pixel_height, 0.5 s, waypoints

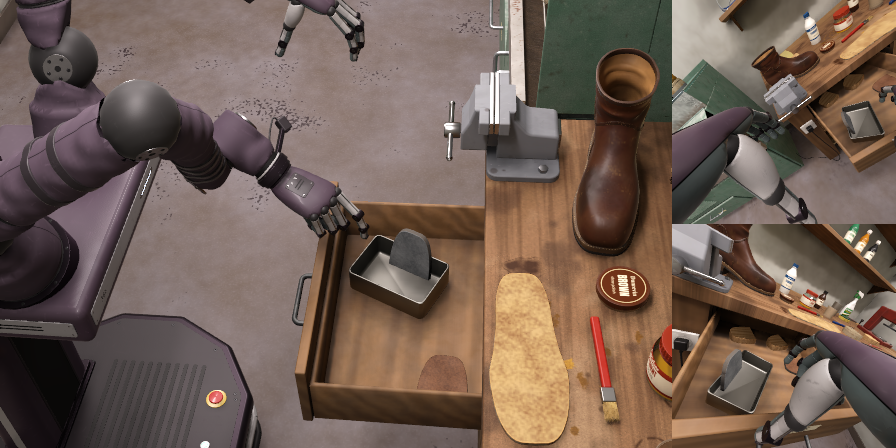R -78 1149 1075, 29 96 4, 81 -23 -54, 66, tips 15 -15 140, 15 98 141, 7 35 80, -9 32 70, -22 32 62. L -101 949 1315, 0 100 0, -99 0 12, 114, tips 15 24 137, 21 -109 141, 4 -109 140, -13 -110 136, -28 -111 118. Camera 1322, -5 73 68, 100 7 0

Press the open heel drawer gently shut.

R274252137496509508501t500500500i500500500m500500499r500500500l500500500 L315051374500500500500
